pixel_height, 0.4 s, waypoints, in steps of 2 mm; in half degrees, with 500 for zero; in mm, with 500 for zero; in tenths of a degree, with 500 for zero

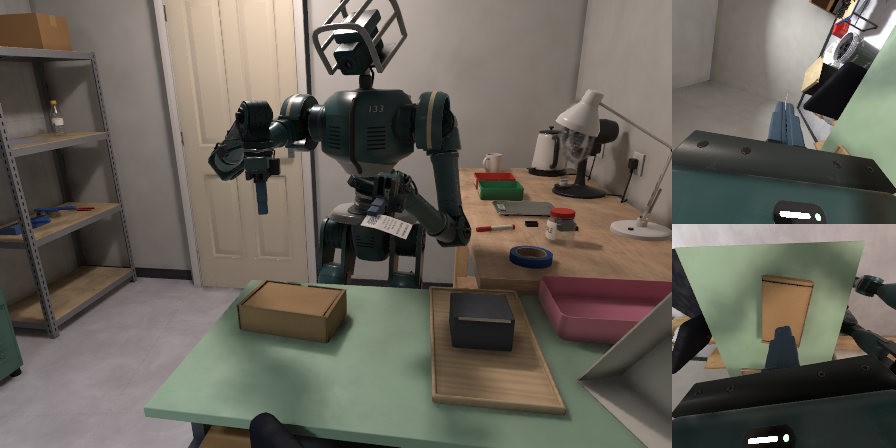R -176 279 985, 1 100 -9, -2 9 100, 0. L 66 261 855, -33 4 -94, -11 99 8, 0. Base. Camera 1393, -1 31 95, 100 3 0

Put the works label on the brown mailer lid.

R262208557500500500501 L315207571499552503500 B500500500
